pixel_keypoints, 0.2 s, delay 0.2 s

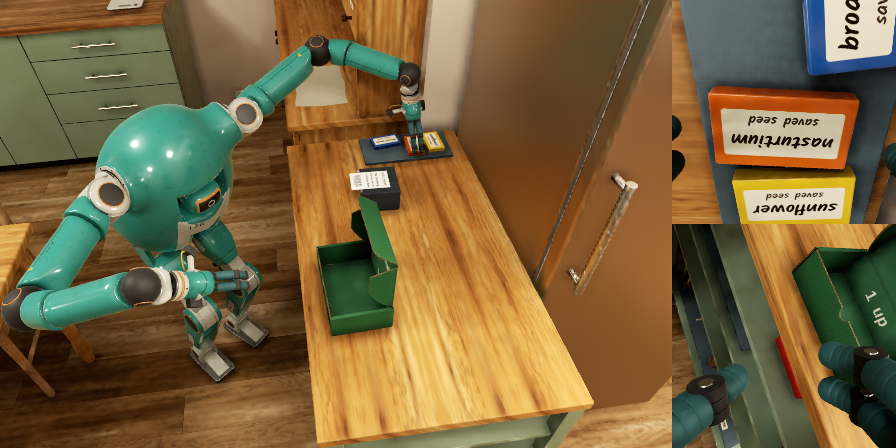R -228 136 1125, 58 8 81, 80 -27 -54, 40, tips 0 -30 145, 12 28 147, -12 28 147. L 262 -293 1687, 17 69 71, -8 -70 71, 118, tips 0 68 145, 12 -67 146, -12 -67 147. Base. Camera 1898, -3 -71 -71

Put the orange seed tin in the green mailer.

R355590500390593498407584502t500500500i500500500m500501500 L574333510572361507580394512t500500500i500500500m500500500 B500500500
